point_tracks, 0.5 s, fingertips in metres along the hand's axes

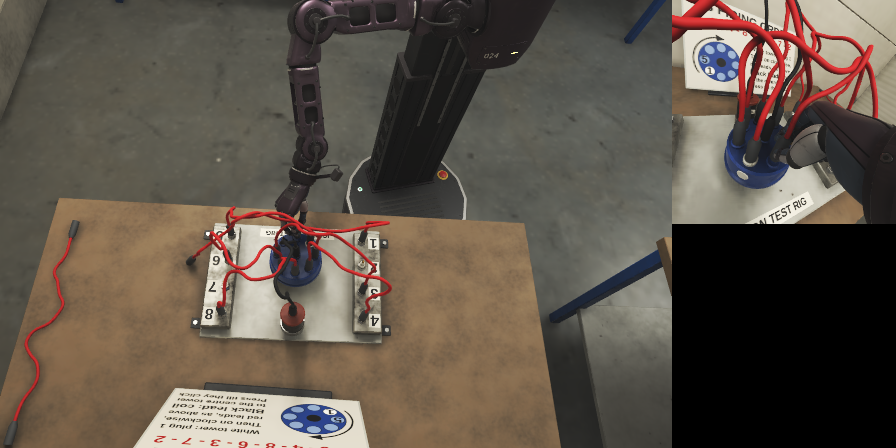R -89 11 1206, 12 74 66, -66 56 -50, 9, tips 10 31 104, 17 52 108, 3 54 109, -8 33 55, -18 33 50. Base. Camera 2069, 8 -44 -90
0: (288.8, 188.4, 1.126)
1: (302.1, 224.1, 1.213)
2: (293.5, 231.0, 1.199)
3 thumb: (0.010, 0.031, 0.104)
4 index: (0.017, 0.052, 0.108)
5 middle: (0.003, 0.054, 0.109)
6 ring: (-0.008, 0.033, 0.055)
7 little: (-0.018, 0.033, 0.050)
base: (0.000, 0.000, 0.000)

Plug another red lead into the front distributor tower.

0: (288.5, 189.2, 1.127)
1: (300.3, 225.9, 1.212)
2: (294.5, 230.5, 1.202)
3 thumb: (0.012, 0.055, 0.094)
4 index: (0.017, 0.042, 0.105)
5 middle: (0.004, 0.038, 0.103)
7 little: (-0.018, 0.033, 0.049)
